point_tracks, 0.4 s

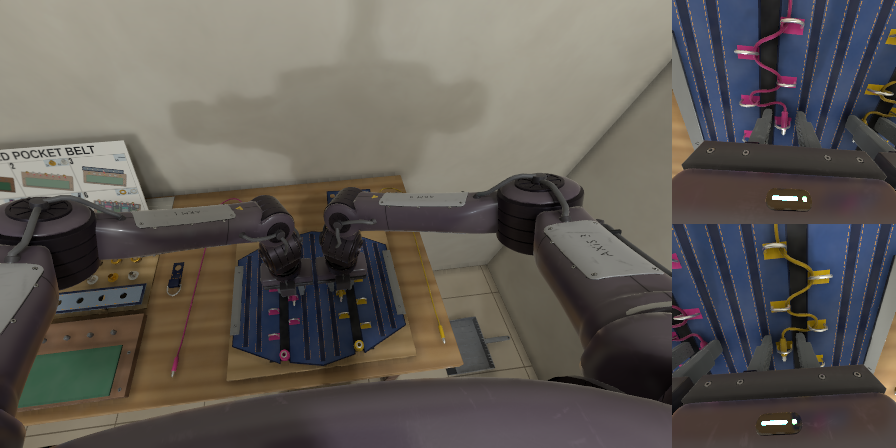R 11 155 764, 0 57 82, 99 -10 7, 34. L -109 167 755, 0 57 82, 99 -10 7, 34. Base. Camera 1591, 0 -57 -82
0: (340.1, 262.3, 0.665)
1: (328.8, 285.3, 0.762)
2: (350.1, 282.7, 0.766)
10: (285.2, 268.2, 0.656)
11: (302.4, 288.4, 0.757)
12: (280.7, 290.8, 0.753)
base: (0.000, 0.000, 0.000)

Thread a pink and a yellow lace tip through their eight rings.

0: (342.1, 274.3, 0.653)
1: (330.4, 296.1, 0.750)
2: (352.0, 293.5, 0.754)
10: (285.9, 280.3, 0.645)
11: (303.2, 299.1, 0.745)
12: (281.1, 301.7, 0.741)
